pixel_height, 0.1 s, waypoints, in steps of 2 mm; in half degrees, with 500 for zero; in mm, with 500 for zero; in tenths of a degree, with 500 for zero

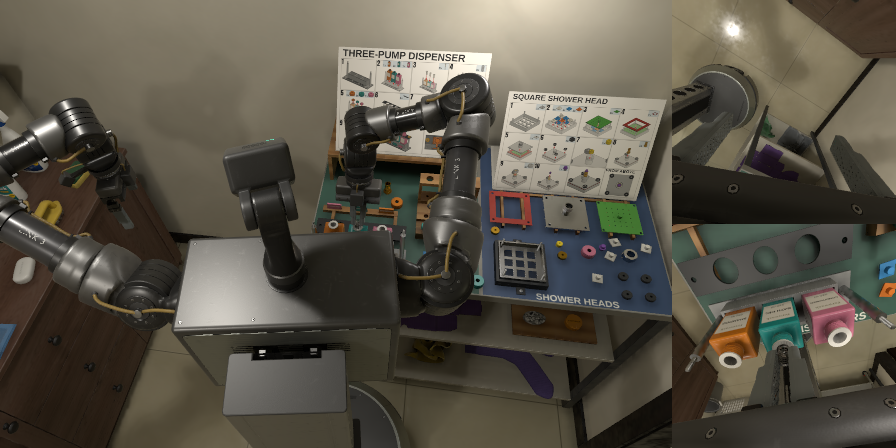R 1 1042 768, -5 97 -26, 99 0 -16, 12. L -543 890 725, 0 100 0, -17 0 99, 110. Base. Camera 2057, -4 81 59, 100 6 0

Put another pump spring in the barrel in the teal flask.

R357221507520500497497 L129203583500501500500 B500500500
